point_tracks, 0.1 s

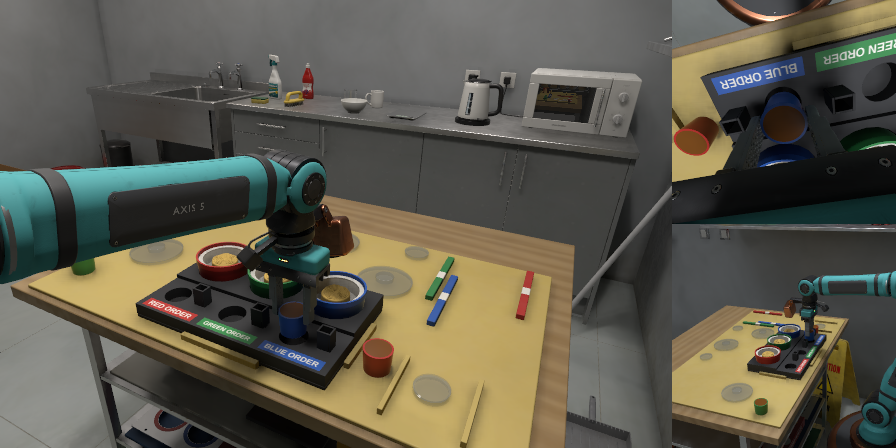R -71 143 745, -2 91 41, -89 -21 40, 48. Camera 527, 2 -91 -41
0: (290.9, 244.9, 0.695)
1: (310.1, 315.7, 0.731)
2: (274.6, 303.9, 0.759)

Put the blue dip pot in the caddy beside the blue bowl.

0: (291.2, 250.5, 0.698)
1: (310.0, 320.7, 0.734)
2: (275.2, 308.9, 0.761)
